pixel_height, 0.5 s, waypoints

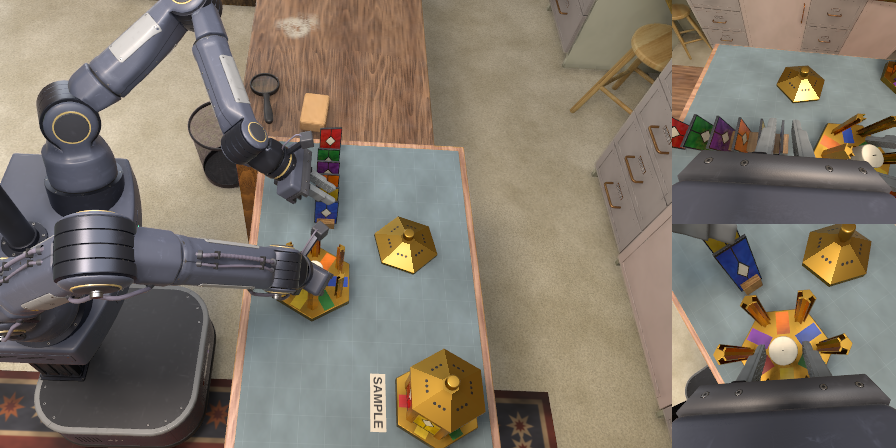R 10 1024 518, 26 87 43, 85 0 -52, 52. L 37 969 676, 73 68 -3, -4 0 -100, 22. Base. Camera 1100, 5 85 53, 100 -6 0

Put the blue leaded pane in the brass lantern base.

R313250166500500500500 L327192131 B500500500
